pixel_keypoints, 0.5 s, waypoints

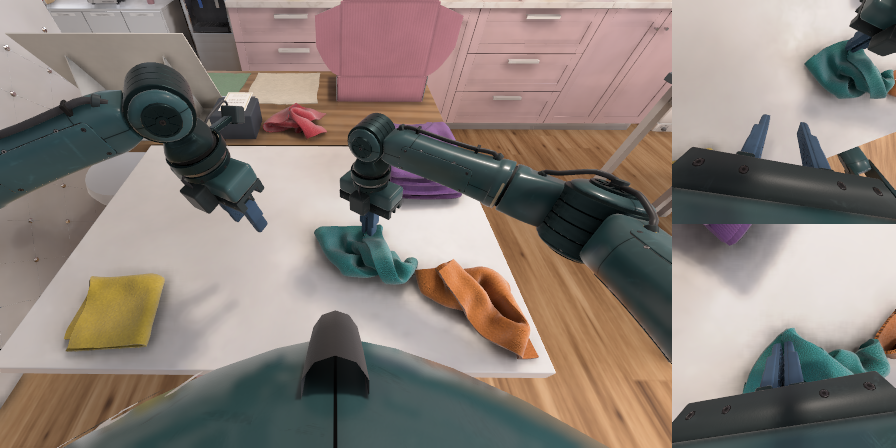R 69 8 615, 6 69 72, 78 42 -46, 4. L -141 -9 470, 18 54 82, 85 33 -41, 39. Base. Head 0 49. Camera 1288, 0 -66 -75

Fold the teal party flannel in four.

R537408412528480430542489424 L352415467418499468393477485 B500500500
